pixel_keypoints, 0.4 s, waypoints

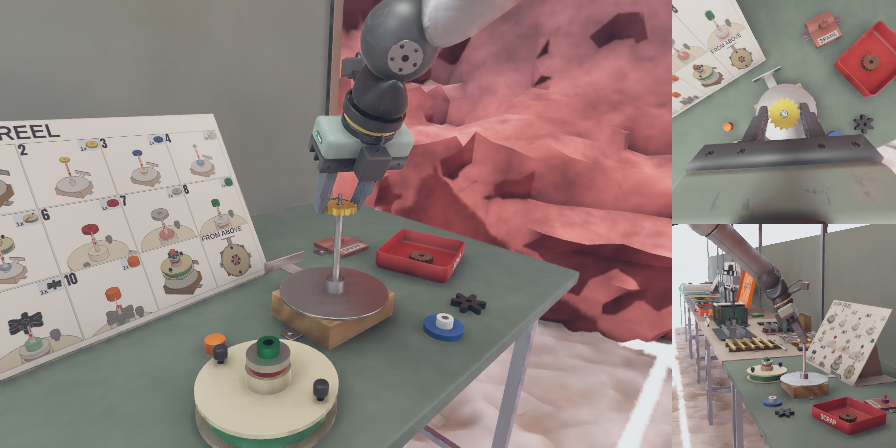R 5 -31 578, -26 66 71, 91 -9 41, 45. Camera 333, 6 -94 -32

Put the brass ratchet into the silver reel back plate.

R528405524482508525519503517
